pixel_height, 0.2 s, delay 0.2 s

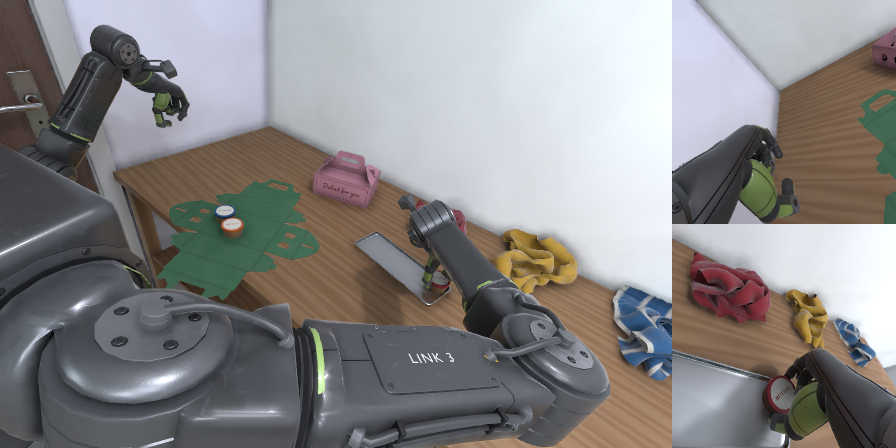R 296 516 498, -1 100 0, 92 1 39, 27, tips 15 17 124, 15 75 125, 6 44 67, -10 40 60, -21 41 54. L -379 369 834, 0 100 2, -27 2 -96, 18, tips 17 -24 106, 17 -70 108, 6 -44 75, -10 -40 66, -21 -39 59. Base. Camera 540, 8 61 79, 99 -12 0

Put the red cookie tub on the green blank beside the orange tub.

R439278032500500500485t502512498i501489498m500500497r500501497l500500498 L173124172500500500501t500500500i500500500m500500500r501500500l501500500 B500500500
